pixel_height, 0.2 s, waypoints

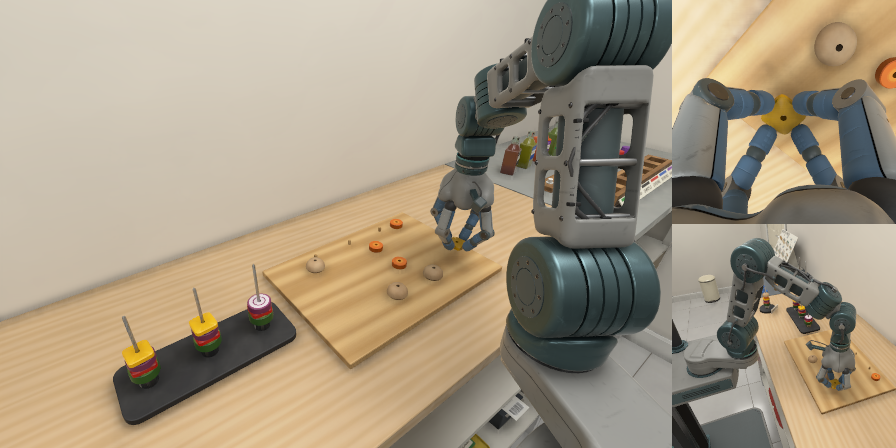R 255 449 677, 0 100 0, -63 0 78, 30, tips 0 -26 156, 25 0 156, 0 24 156, -24 0 156. Base. Camera 516, 0 52 86, 100 1 0

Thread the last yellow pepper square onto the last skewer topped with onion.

R455238068500500500486t500506498i488500495m500489496r511500496 B500500500
